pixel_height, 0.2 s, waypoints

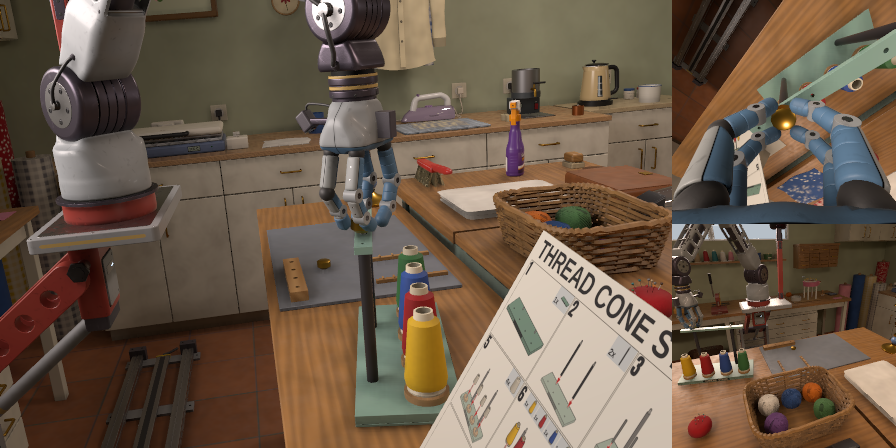R 18 210 763, 0 100 0, 59 0 81, 12, tips 19 -14 145, 18 14 145, -18 14 145, -18 -11 144. Base. Camera 458, -2 27 96, 100 8 0

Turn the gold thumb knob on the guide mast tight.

R362217249500438500499t500500500i500500500m500500500 B500500500
